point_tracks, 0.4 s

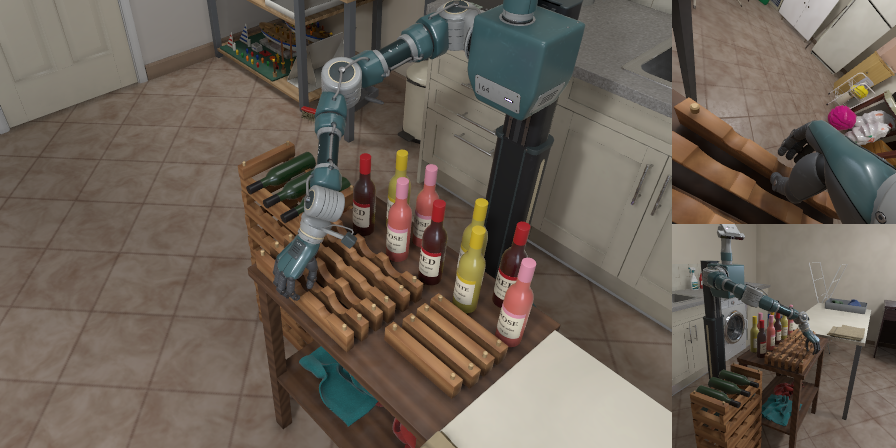R -78 152 1449, 8 69 72, -75 52 -41, 27, tips 16 28 123, 21 69 125, 4 71 125, -12 72 122, -28 73 109. Base. Camera 1146, -1 -74 -67
0: (295.0, 254.4, 1.363)
1: (309.4, 282.4, 1.459)
2: (293.7, 293.8, 1.440)
3: (0.016, 0.028, 0.123)
4: (0.021, 0.069, 0.125)
5: (0.004, 0.071, 0.125)
6: (-0.012, 0.072, 0.122)
7: (-0.028, 0.073, 0.109)
base: (0.000, 0.000, 0.000)

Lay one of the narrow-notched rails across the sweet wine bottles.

0: (295.4, 261.8, 1.379)
1: (310.5, 288.3, 1.476)
2: (293.2, 301.0, 1.455)
3: (0.015, 0.023, 0.124)
4: (0.021, 0.071, 0.125)
5: (0.004, 0.070, 0.125)
7: (-0.027, 0.073, 0.109)
